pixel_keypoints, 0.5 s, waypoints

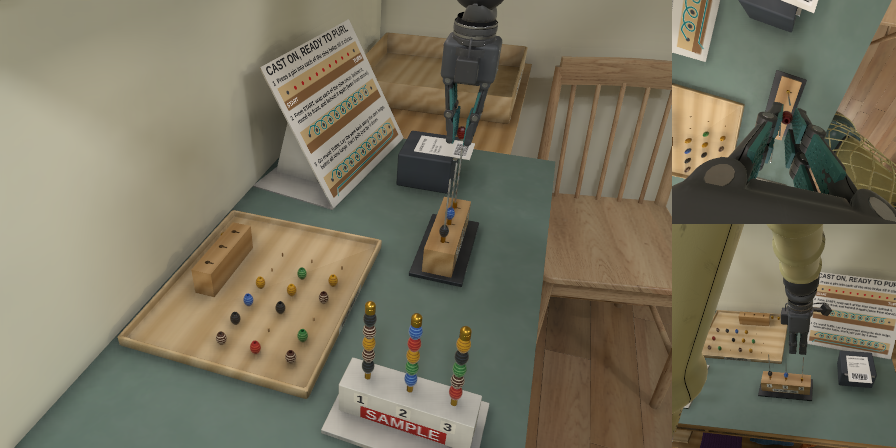R 205 -155 964, 0 82 57, 95 19 -27, 15. Base. Camera 1443, 0 -82 -57

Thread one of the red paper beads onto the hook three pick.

R635257511617361510635365512 B500500500
